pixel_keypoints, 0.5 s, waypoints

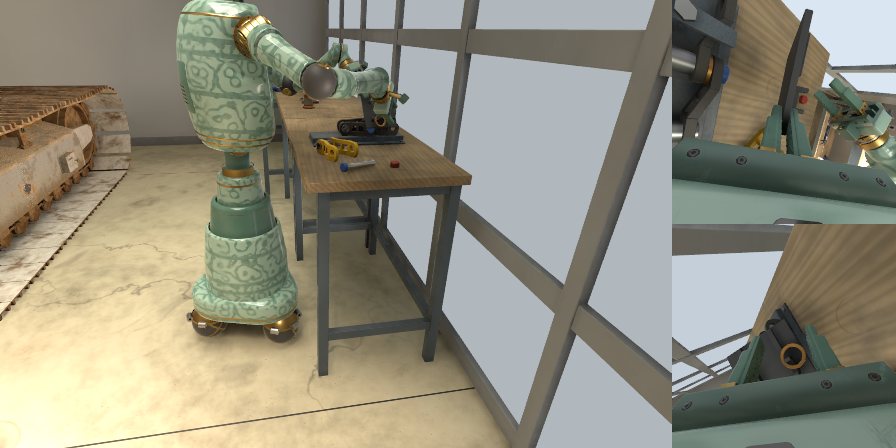R 205 -402 1450, 40 25 88, -22 96 -17, 53. L 112 -499 1561, 48 86 -14, 18 -25 -95, 8. Base. Camera 1281, 2 -90 -44

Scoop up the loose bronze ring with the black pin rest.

R536315536549328533545354532 L513272499528307502527311495 B500500500
